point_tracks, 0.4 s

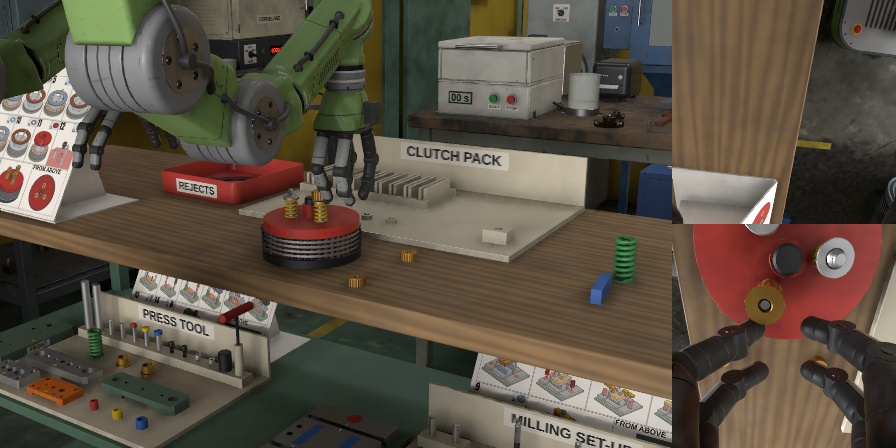R 14 -47 1237, 1 96 27, 49 -25 84, 24, tips 18 -20 146, 18 20 146, -18 20 147, -18 -20 146. L -331 -107 1349, 2 96 27, -48 25 -84, 126, tips 18 91 135, 18 -91 136, -18 -90 136, -18 91 136. Base. Camera 1302, -2 -96 -28
0: (343.7, 109.1, 1.204)
1: (337.3, 194.2, 1.218)
2: (351.6, 187.8, 1.255)
3: (0.018, -0.020, 0.146)
4: (0.018, 0.020, 0.146)
5: (-0.018, 0.020, 0.147)
6: (-0.018, -0.020, 0.146)
10: (121.1, 80.3, 1.316)
11: (94.8, 164.7, 1.287)
12: (157.4, 148.1, 1.411)
13: (0.018, 0.091, 0.135)
14: (0.018, -0.091, 0.136)
15: (-0.018, -0.090, 0.136)
16: (-0.018, 0.091, 0.136)
base: (0.000, 0.000, 0.000)

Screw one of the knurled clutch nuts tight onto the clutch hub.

0: (315.6, 108.6, 1.204)
1: (310.3, 193.6, 1.219)
2: (325.1, 187.2, 1.255)
3: (0.019, -0.019, 0.146)
4: (0.018, 0.020, 0.147)
5: (-0.018, 0.019, 0.146)
6: (-0.018, -0.019, 0.146)
10: (118.3, 80.8, 1.319)
11: (92.3, 165.0, 1.290)
12: (154.9, 148.4, 1.413)
14: (0.018, -0.091, 0.135)
16: (-0.018, 0.090, 0.135)
base: (0.000, 0.000, 0.001)
